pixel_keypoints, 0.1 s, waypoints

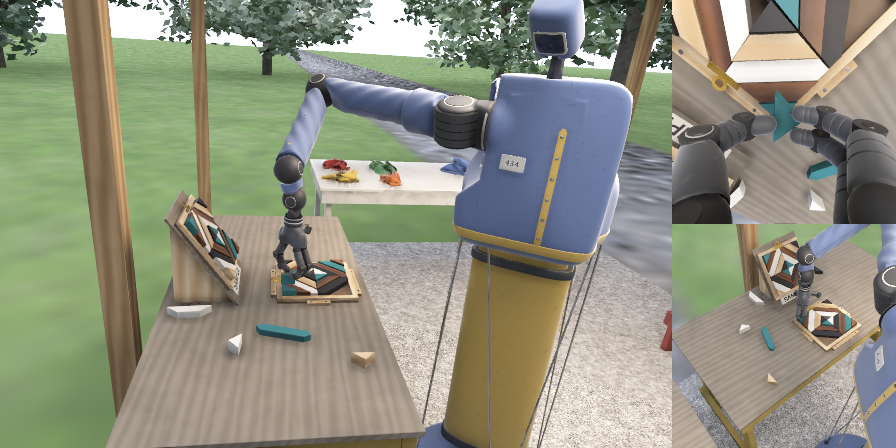R -150 167 1581, -8 93 35, 73 29 -61, 17, tips 0 -21 159, 15 18 161, -15 19 160. Base. Camera 1659, 6 -93 -35

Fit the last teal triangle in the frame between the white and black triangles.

R467514544464559540468563546t500508496i500493497m500493497 B500500500
